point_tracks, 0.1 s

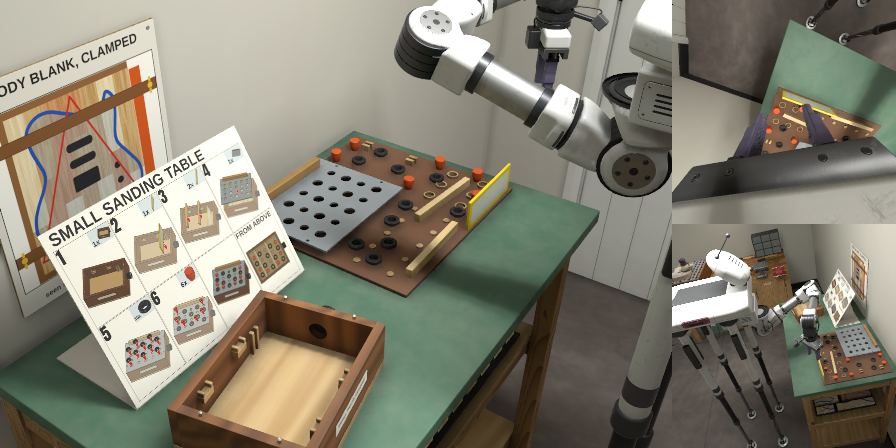R 409 -277 1532, 0 82 57, -2 57 -82, 50. Base. Camera 1758, 0 -82 -57
0: (552.0, 23.5, 1.464)
1: (538.9, 75.1, 1.561)
2: (546.0, 90.1, 1.503)
base: (0.000, 0.000, 0.000)

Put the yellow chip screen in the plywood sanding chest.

0: (541.7, 36.6, 1.466)
1: (527.3, 88.7, 1.558)
2: (537.9, 101.2, 1.511)
